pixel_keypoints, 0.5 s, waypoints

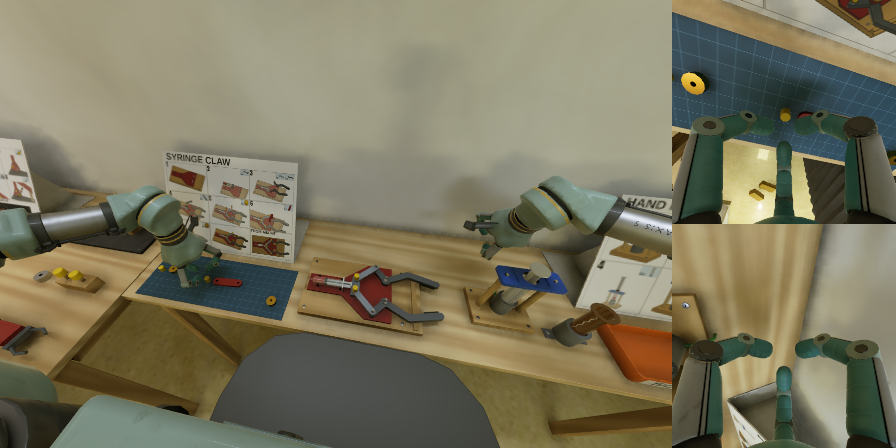R 413 44 610, 16 34 93, 55 -81 20, 29, tips 0 -22 133, 19 11 132, -19 11 133. L -374 136 628, 0 71 70, 81 -41 41, 25, tips 0 21 132, 18 -10 133, -18 -10 133. Base. Camera 582, 0 -71 -71

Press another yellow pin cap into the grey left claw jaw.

R676501500646536499655509502t500499499i500500500m501500500 L351540534377573527364583533t500500500i500500500m500500500 B500500500
